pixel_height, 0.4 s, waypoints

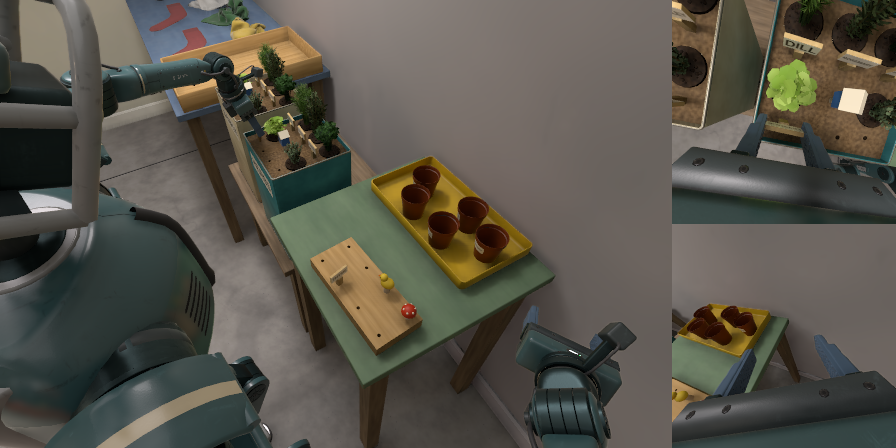R 326 567 266, 46 50 74, 84 2 -54, 82. L -264 643 949, 25 96 13, 46 0 -89, 47. Base. Camera 770, -4 75 66, 100 5 0

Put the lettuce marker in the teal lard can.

R563327204500501500500 L256128120499499500492 B500500500
